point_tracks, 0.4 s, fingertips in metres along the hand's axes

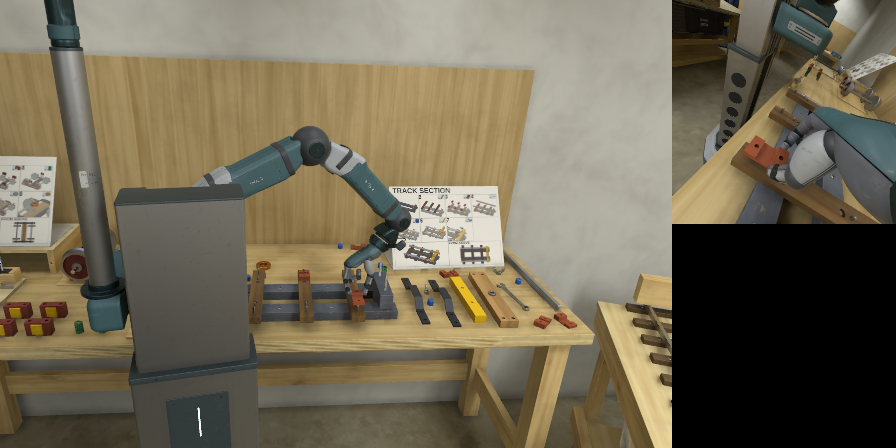R 62 192 1383, -2 99 11, -99 -1 -10, 13, tips 14 28 124, 15 68 125, 6 45 63. Base. Camera 781, 4 -93 -37
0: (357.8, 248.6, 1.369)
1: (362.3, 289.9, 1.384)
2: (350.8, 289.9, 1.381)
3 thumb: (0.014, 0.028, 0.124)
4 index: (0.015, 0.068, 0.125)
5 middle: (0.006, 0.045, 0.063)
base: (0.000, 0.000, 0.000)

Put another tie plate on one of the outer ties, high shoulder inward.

0: (357.6, 250.9, 1.373)
1: (359.8, 292.1, 1.388)
2: (352.9, 292.1, 1.385)
3 thumb: (0.018, 0.064, 0.108)
4 index: (0.021, 0.031, 0.108)
